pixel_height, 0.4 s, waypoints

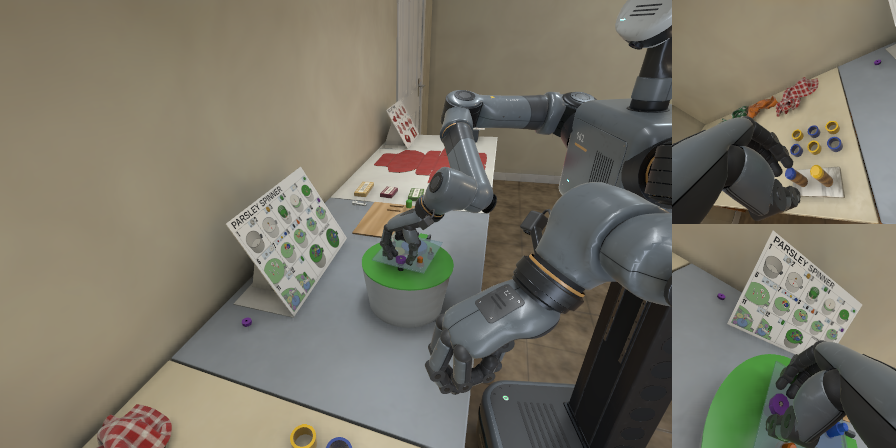R 119 489 735, 0 100 0, -75 0 66, 31, tips 17 23 124, 26 71 124, 6 70 124, -13 40 67. L 130 373 301, 1 100 1, 99 -1 12, 23, tips 16 -27 124, 25 -67 125, 6 -67 125, -13 -40 66. Base. Camera 662, -4 47 88, 100 7 0

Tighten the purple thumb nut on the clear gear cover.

R400255173500497500497t500503500i500499500m500497500r500500500 L467372289t500500500i500500500m500500500r500500499 B500500500
